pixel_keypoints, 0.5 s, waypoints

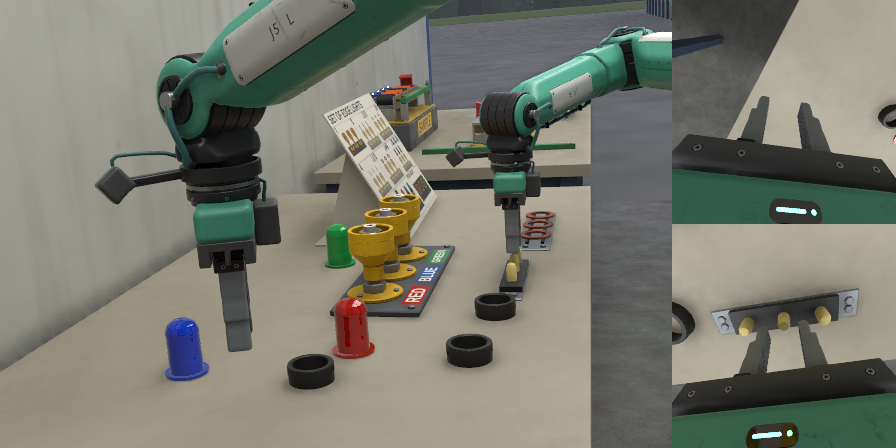R 290 29 1408, 8 97 23, 26 -24 94, 33. L -86 93 771, 8 97 22, -8 -22 97, 34. Base. Camera 442, -8 -97 -23

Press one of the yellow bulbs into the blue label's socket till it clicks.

R673447506675560505677547505 L387458500404639500403669500 B500500500
